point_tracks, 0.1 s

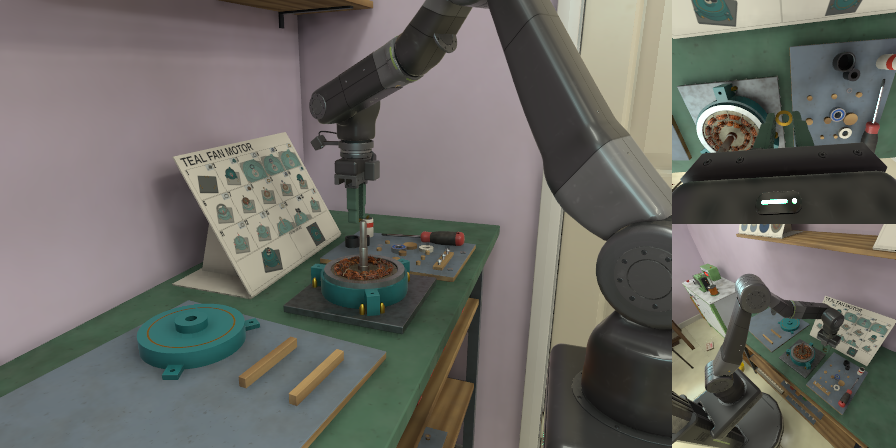R 42 -19 1047, 2 96 29, 42 -27 87, 24. Base. Camera 403, -3 -96 -28
0: (355.2, 155.8, 1.012)
1: (351.4, 216.7, 1.028)
2: (359.7, 211.3, 1.066)
base: (0.000, 0.000, 0.000)

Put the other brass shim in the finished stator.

0: (357.1, 140.9, 0.958)
1: (355.7, 204.0, 0.984)
2: (359.3, 201.5, 1.002)
